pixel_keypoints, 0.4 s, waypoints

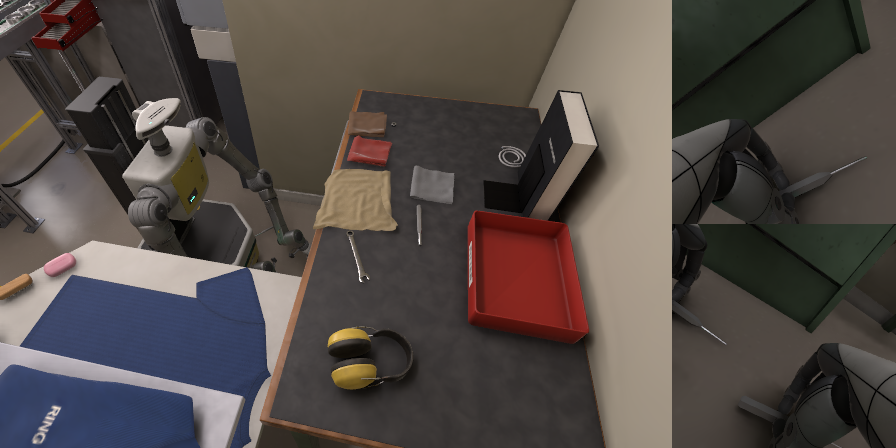R -237 358 2009, 2 60 80, 93 28 -23, 0, tips 17 37 122, 20 60 123, 7 48 69, -11 46 62. L -111 226 2123, 1 64 77, -98 -14 12, 0, tips 18 -39 123, 19 -61 124, 7 -48 68, -11 -47 60. Base. Camera 1820, -1 -62 -78

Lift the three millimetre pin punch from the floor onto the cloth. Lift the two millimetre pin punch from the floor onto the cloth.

R451585500t500504499i501496498m500500501r500500500 L478541500t498491496i501507497m500501501r500500500 B500500500
